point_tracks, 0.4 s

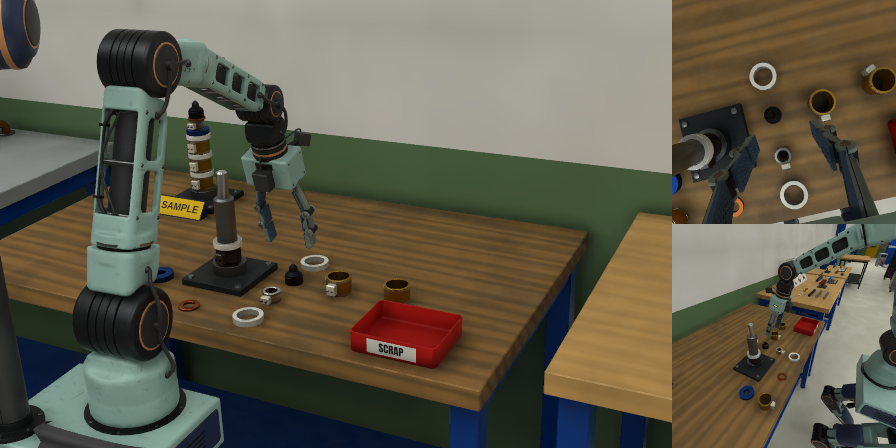R -88 18 1797, 16 81 56, 89 14 -44, 75. Base. Camera 818, -4 -92 -38
0: (276.3, 179.6, 1.729)
1: (267.0, 229.1, 1.818)
2: (310.5, 236.2, 1.776)
base: (0.000, 0.000, 0.000)

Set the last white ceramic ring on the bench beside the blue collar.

0: (220.8, 169.1, 1.709)
1: (219.0, 212.8, 1.811)
2: (261.8, 219.7, 1.769)
